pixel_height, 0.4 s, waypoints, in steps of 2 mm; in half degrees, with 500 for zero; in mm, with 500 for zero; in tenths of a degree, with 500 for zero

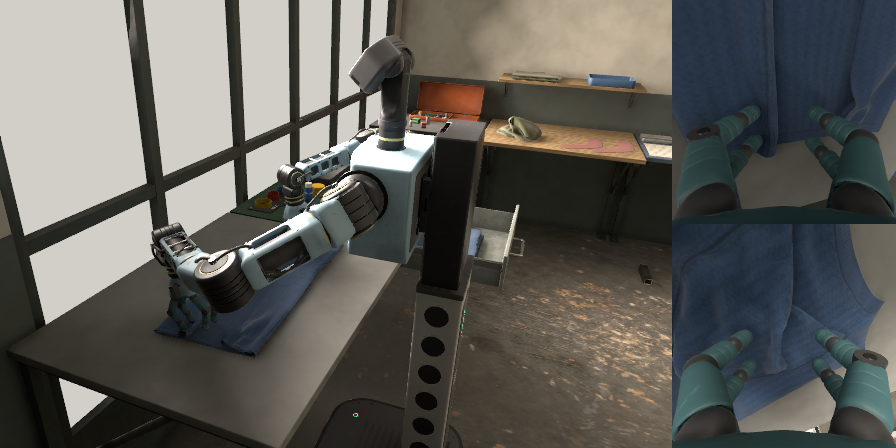R -92 723 1503, 14 99 5, 79 -14 60, 65, tips 19 -41 131, 19 41 131, -19 41 131, -19 -41 131. L -320 741 1064, 24 97 -9, 91 -26 -32, 49, tips 19 33 131, 19 -33 131, -19 -33 131, -19 33 131. Base. Camera 1512, 1 40 91, 100 -3 0

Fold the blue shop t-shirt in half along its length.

R301239395500500500499t500500500i500500500m500500500r500500500 L217324388502500503501t500500501i500500500m500500500r500501500 B500500500
